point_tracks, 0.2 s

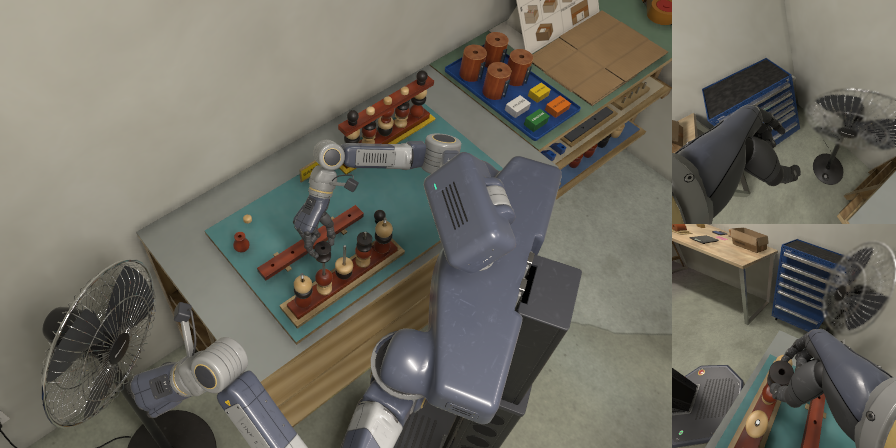R -34 60 1662, 27 77 58, -73 56 -40, 23, tips 15 20 124, 15 71 125, 7 45 63, -10 42 56, -22 42 51. L -325 286 1206, -16 21 96, 92 -32 23, 37, tips 15 -11 124, 15 -83 126, 6 -43 74, -10 -40 66, -21 -39 59. Base. Camera 1650, 1 -57 -82
0: (307.4, 209.6, 1.592)
1: (327.9, 241.9, 1.671)
2: (315.2, 251.9, 1.653)
3: (0.015, 0.020, 0.124)
4: (0.015, 0.071, 0.125)
5: (0.007, 0.045, 0.063)
6: (-0.010, 0.042, 0.056)
7: (-0.022, 0.042, 0.051)
10: (149.8, 381.1, 1.091)
11: (172.0, 374.1, 1.213)
12: (141.2, 385.9, 1.200)
13: (0.015, -0.011, 0.124)
14: (0.015, -0.083, 0.126)
15: (0.006, -0.043, 0.074)
16: (-0.010, -0.040, 0.066)
17: (-0.021, -0.039, 0.059)
base: (0.000, 0.000, 0.000)

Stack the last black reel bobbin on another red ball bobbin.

0: (307.9, 211.3, 1.596)
1: (326.1, 245.1, 1.672)
2: (317.9, 251.6, 1.660)
3: (0.016, 0.033, 0.122)
4: (0.016, 0.058, 0.122)
7: (-0.021, 0.042, 0.051)
10: (149.8, 381.0, 1.090)
11: (172.0, 374.1, 1.213)
12: (141.2, 385.9, 1.200)
16: (-0.010, -0.041, 0.066)
